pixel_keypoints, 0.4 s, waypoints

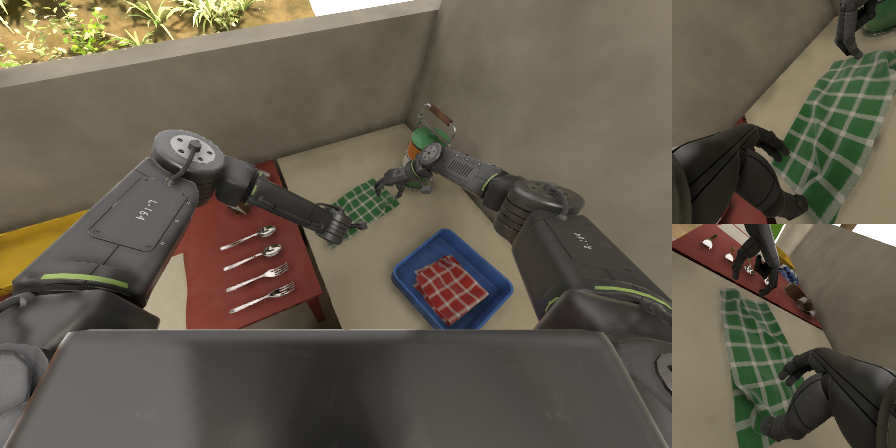R 181 -102 775, 1 50 87, -97 -21 13, 48, tips 13 10 105, 20 70 105, 5 70 105, -8 33 55, -18 33 50. L -20 10 712, 0 50 87, 27 83 -48, 50, tips 13 -8 104, 20 -70 105, 5 -70 105, -8 -34 55, -18 -33 50. Base. Head 0 60. Camera 1480, 0 -50 -87

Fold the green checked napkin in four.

R553422468554460476536459468t499501500i500498500m500498500r500500500l500500500 L489466495490511499490487494t500498500i500501500m500501500r500500500l500500500 B500500500 E501500
